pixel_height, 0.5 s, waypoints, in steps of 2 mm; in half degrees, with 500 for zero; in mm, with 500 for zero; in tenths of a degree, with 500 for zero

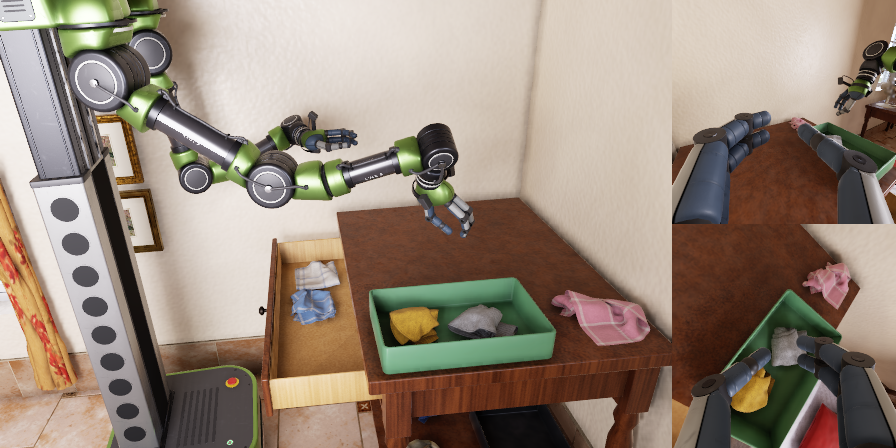R 248 530 1043, 49 87 8, 68 -32 -66, 28, tips 0 -23 146, 12 22 147, -12 22 147. L 15 428 1433, 90 -2 -43, -43 8 -90, 30, tips 0 24 146, 12 -23 147, -12 -23 147. Base. Camera 1542, -2 43 90, 100 5 0

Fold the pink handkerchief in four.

R454227506500500500499t500500500i500500500m500500500 L348141557t500500500i500500500m500500500 B524487500
